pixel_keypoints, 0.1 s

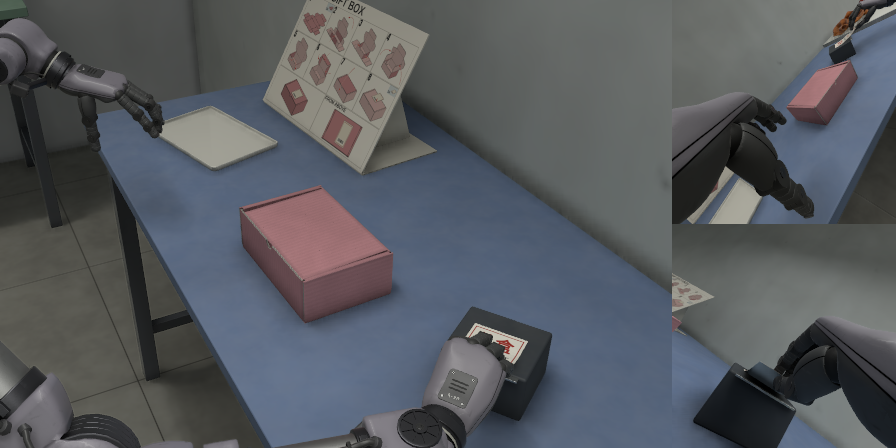R 174 174 1019, 43 5 90, 27 -96 -8, 0, tips 15 41 123, 21 53 125, 5 53 125, -11 50 121, -29 51 110. L -362 -149 1389, 31 81 50, -95 22 22, 96, tips 15 11 123, 26 -104 125, 5 -104 126, -16 -104 122, -39 -101 104. Base. Camera 802, 0 -84 -54

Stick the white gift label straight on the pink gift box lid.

R607695477634691479640669479t500504499i500498499m500499499r500500500l500500500 L258275500t500500500i500501500m500501500r500500500 B500500500
